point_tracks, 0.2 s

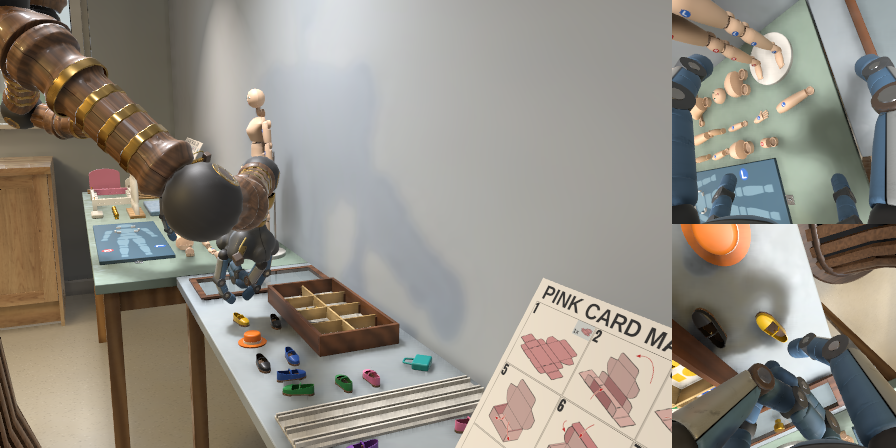R -213 155 1378, -21 89 40, -63 -43 64, 0, tips 0 35 115, 20 0 179, -1 -8 140, -20 0 179. L -386 -46 1762, 38 66 64, 70 24 -67, 195, tips 0 110 179, 110 0 179, 0 -110 179, -110 0 179. Base. Camera 500, 0 -98 -21
0: (246.7, 245.4, 1.330)
1: (241.0, 295.5, 1.372)
2: (236.1, 290.9, 1.384)
3: (0.000, 0.035, 0.115)
4: (0.020, 0.000, 0.179)
5: (-0.001, -0.008, 0.140)
6: (-0.020, 0.000, 0.179)
10: (175.0, 176.5, 1.685)
11: (220.4, 215.7, 1.690)
12: (177.9, 198.4, 1.834)
13: (0.000, 0.110, 0.179)
14: (0.110, 0.000, 0.179)
15: (0.000, -0.110, 0.179)
16: (-0.110, 0.000, 0.179)
base: (0.000, 0.000, 0.000)

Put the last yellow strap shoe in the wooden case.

0: (246.1, 251.0, 1.328)
1: (240.5, 301.0, 1.370)
2: (235.8, 296.3, 1.383)
3: (0.000, 0.034, 0.120)
4: (0.021, 0.000, 0.179)
5: (0.000, -0.015, 0.128)
6: (-0.019, 0.000, 0.179)
10: (175.0, 176.5, 1.685)
11: (220.4, 215.7, 1.690)
12: (177.9, 198.3, 1.834)
